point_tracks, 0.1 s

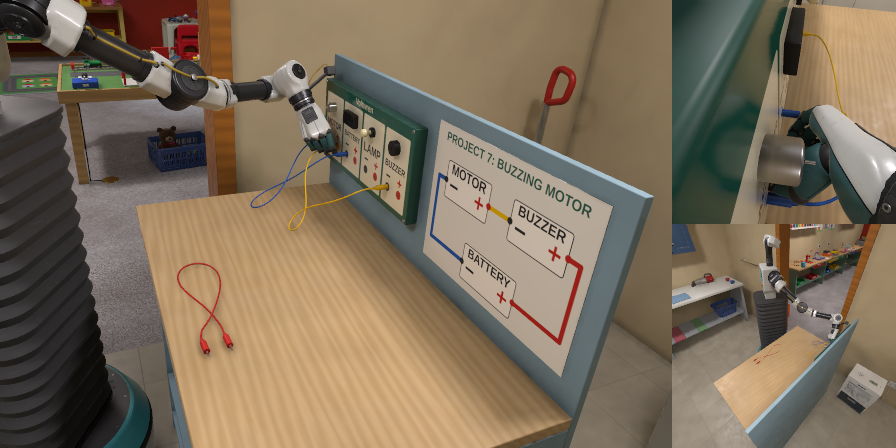R -6 -203 1499, 40 64 65, 21 62 -75, 12, tips 19 27 108, 18 66 108, 7 43 71, -10 40 63, -22 39 57. Base. Camera 1464, 5 -89 -45
0: (314.0, 114.5, 1.421)
1: (331.7, 145.4, 1.511)
2: (334.2, 151.6, 1.487)
3: (0.019, 0.027, 0.108)
4: (0.018, 0.066, 0.108)
5: (0.007, 0.043, 0.071)
6: (-0.010, 0.040, 0.063)
7: (-0.022, 0.039, 0.057)
base: (0.000, 0.000, 0.000)

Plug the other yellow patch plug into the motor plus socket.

0: (308.5, 110.7, 1.411)
1: (326.6, 142.1, 1.501)
2: (328.9, 148.3, 1.477)
3: (0.019, 0.027, 0.107)
4: (0.018, 0.065, 0.107)
5: (0.007, 0.043, 0.075)
6: (-0.010, 0.040, 0.065)
7: (-0.022, 0.039, 0.059)
